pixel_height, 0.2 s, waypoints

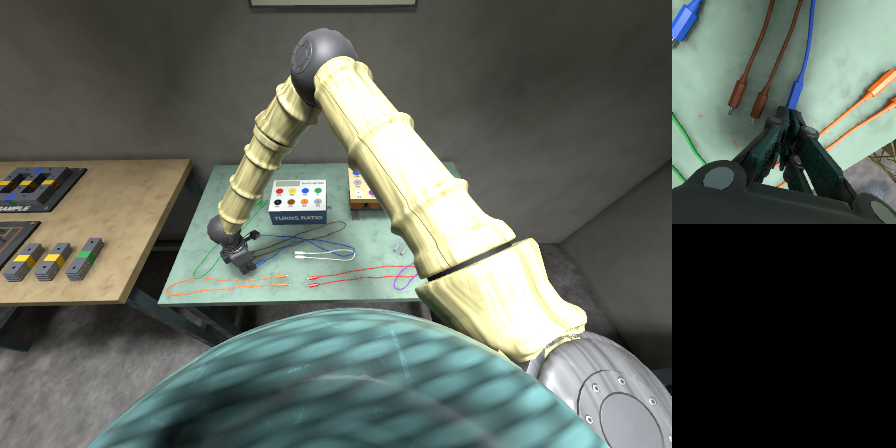R -311 790 405, 0 100 1, 54 1 -84, 2. Base. Head -16 53. Camera 809, 0 80 60, 100 0 0

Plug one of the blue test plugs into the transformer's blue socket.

R244265040500498500498 B500500500 E500500
